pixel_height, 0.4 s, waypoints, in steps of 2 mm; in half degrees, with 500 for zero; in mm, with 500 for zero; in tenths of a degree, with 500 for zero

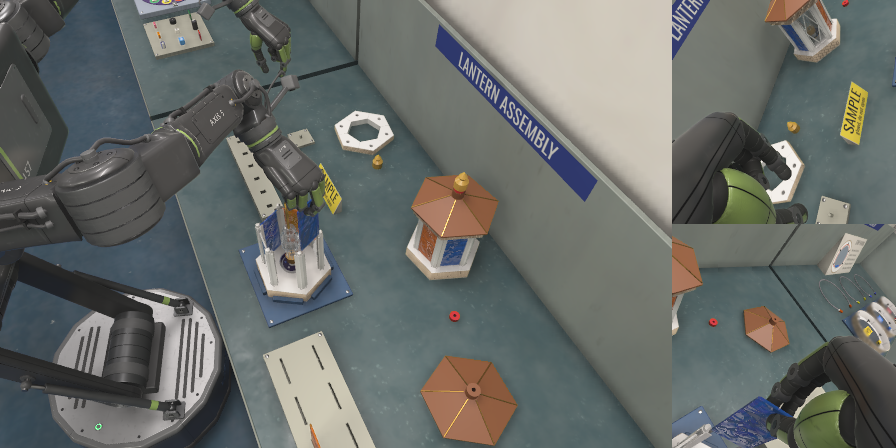R -52 692 570, 7 100 -4, 78 -8 -62, 0, tips 15 40 124, 24 53 125, 7 54 125, -10 42 56, -22 42 51. L -146 720 994, 0 100 0, -91 0 41, 12, tips 15 -27 125, 15 -66 125, 6 -43 74, -10 -40 66, -22 -39 59. Base. Camera 1731, 0 80 61, 100 0 0

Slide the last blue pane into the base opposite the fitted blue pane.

R308228485506500508500t502514495i498494497m499494497r500500501l501499501 L272069506500500500499t500500500i500500500m500500500r500500500l500500500 B500500500
